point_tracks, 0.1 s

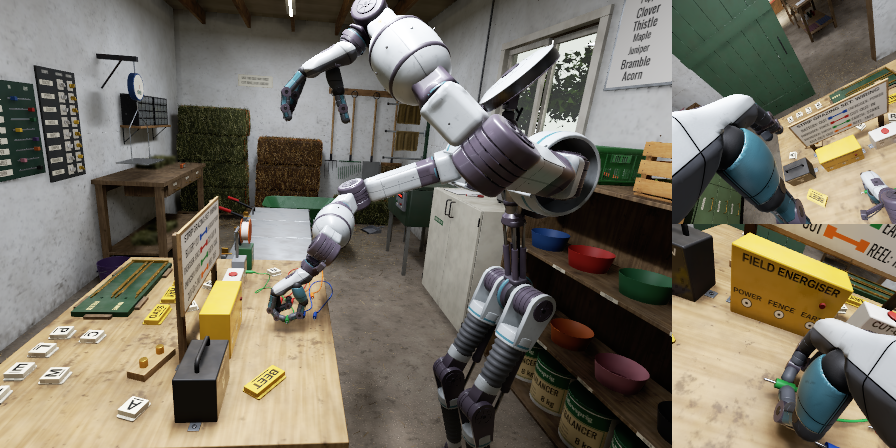R -152 303 1165, 1 100 6, -100 1 4, 0, tips 24 45 132, 27 69 135, 9 55 79. L -46 -266 912, -6 96 27, 97 0 23, 119, tips 21 14 152, 30 -130 154, 6 -130 154. Base. Camera 643, 6 -96 -26
0: (285.4, 282.1, 1.157)
1: (289.3, 320.2, 1.164)
2: (282.9, 320.2, 1.165)
3: (0.024, 0.045, 0.132)
4: (0.027, 0.069, 0.135)
5: (0.009, 0.055, 0.079)
10: (318.5, 60.9, 0.880)
11: (343.6, 115.7, 0.928)
12: (287.5, 112.0, 0.896)
13: (0.021, 0.014, 0.152)
14: (0.030, -0.130, 0.154)
15: (0.006, -0.130, 0.154)
base: (0.000, 0.000, 0.000)

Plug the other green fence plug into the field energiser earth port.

0: (285.4, 281.1, 1.157)
1: (288.7, 319.4, 1.162)
2: (282.6, 319.0, 1.166)
3: (0.028, 0.069, 0.117)
4: (0.032, 0.046, 0.119)
